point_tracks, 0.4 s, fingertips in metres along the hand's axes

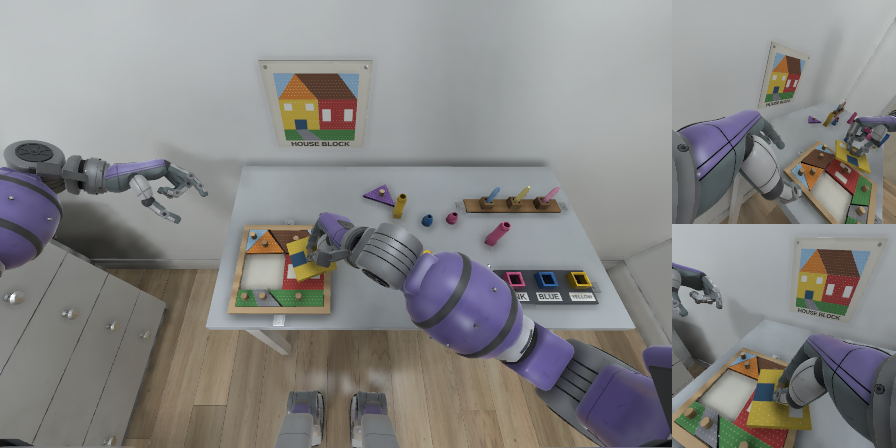R -49 53 554, -49 52 70, -11 -83 54, 2, tips 15 35 125, 16 58 126, 6 44 69, -10 41 61. L -297 -41 557, 66 66 35, -50 74 -45, 38, tips 15 -10 124, 15 -83 125, 6 -44 74, -10 -40 66. Base. Head 0 59. Camera 592, 0 -52 -86
0: (340.8, 217.8, 0.470)
1: (310.9, 254.5, 0.548)
2: (310.3, 244.9, 0.560)
3 thumb: (0.015, 0.035, 0.125)
4 index: (0.016, 0.058, 0.126)
5 middle: (0.006, 0.044, 0.069)
6 ring: (-0.010, 0.041, 0.061)
10: (132.4, 158.3, 0.515)
11: (176.2, 213.2, 0.544)
12: (197.8, 192.7, 0.570)
13 thumb: (0.015, -0.010, 0.124)
14 index: (0.015, -0.083, 0.125)
15 middle: (0.006, -0.044, 0.074)
16 ring: (-0.010, -0.040, 0.066)
base: (0.000, 0.000, 0.000)
head: (0.001, 1.029)

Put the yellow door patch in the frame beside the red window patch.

0: (309.4, 211.8, 0.480)
1: (288.4, 255.9, 0.550)
2: (285.2, 247.6, 0.560)
3 thumb: (0.016, 0.041, 0.123)
4 index: (0.017, 0.052, 0.124)
10: (132.5, 158.5, 0.515)
11: (176.3, 213.3, 0.544)
12: (197.8, 192.7, 0.570)
